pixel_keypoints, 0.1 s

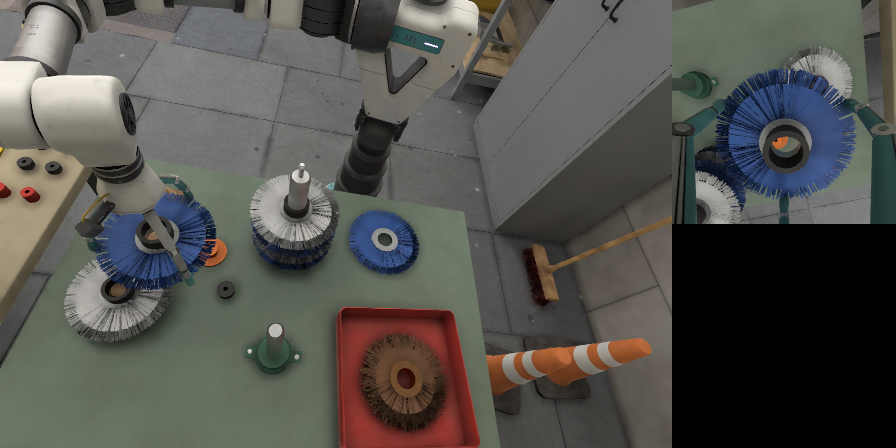R -320 31 618, -18 52 83, -67 -68 29, 175, tips 0 -100 196, 88 52 196, -89 52 195. Base. Camera 782, 17 -52 -84

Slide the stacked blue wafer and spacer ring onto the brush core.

R339419456387543463326432466t500520506i471483509m529484509 B500500500
